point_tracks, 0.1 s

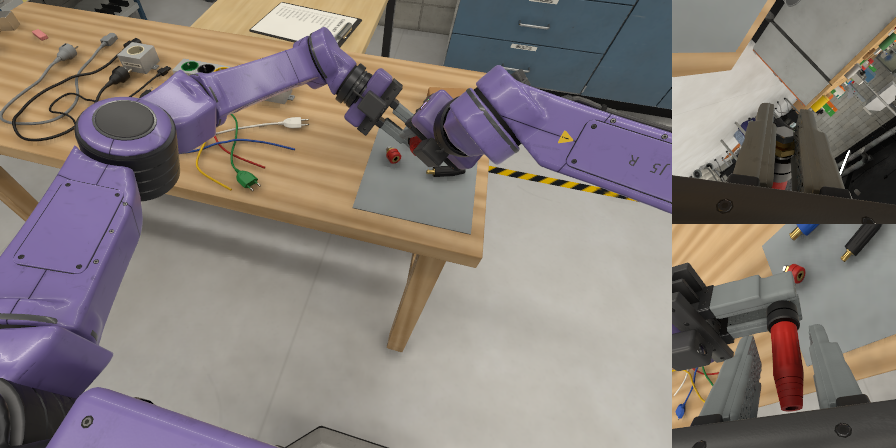R 131 -128 572, -14 -10 98, 75 64 17, 40. L 140 -147 633, 80 59 13, 58 -69 -45, 18. Camera 576, 0 -58 -81
0: (455.8, 128.5, 0.453)
1: (406.0, 126.8, 0.566)
2: (433.5, 153.0, 0.577)
10: (361.5, 92.3, 0.617)
11: (424.7, 127.8, 0.624)
12: (409.7, 145.4, 0.641)

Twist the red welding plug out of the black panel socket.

0: (456.6, 128.6, 0.454)
1: (415.9, 135.6, 0.570)
2: (425.1, 144.4, 0.573)
10: (361.5, 92.2, 0.617)
11: (421.2, 131.9, 0.628)
12: (413.1, 141.3, 0.637)
